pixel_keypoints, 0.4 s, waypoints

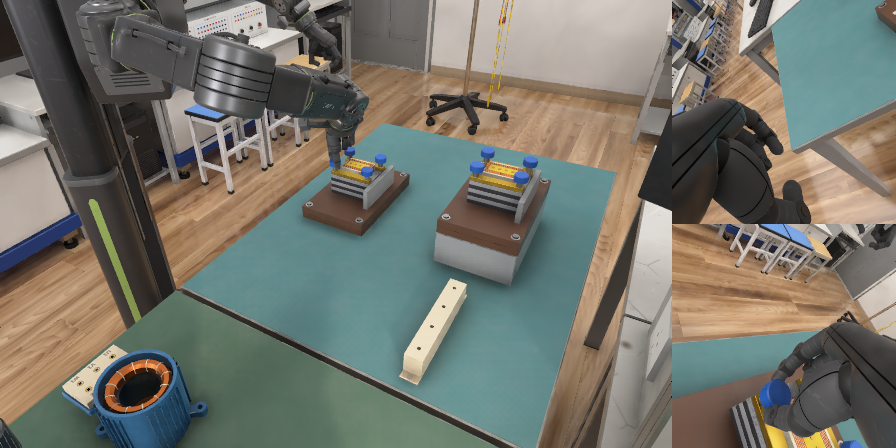R -2 -139 1063, 3 81 58, -10 -58 81, 9, tips 9 24 105, 17 55 105, 5 38 59, -8 34 53, -17 33 48. L -32 -442 1364, 4 81 58, -96 -13 24, 16, tips 14 -20 90, 14 -59 92, 5 -36 62, -8 -34 55, -18 -33 50. Base. Camera 617, -3 -81 -58

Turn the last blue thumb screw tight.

R497327500499410497497399502t505496499i494506500m500500499r500500500l500500500 L486199500483265499492266501t500500500i500501500m500500500r500500500l500500499
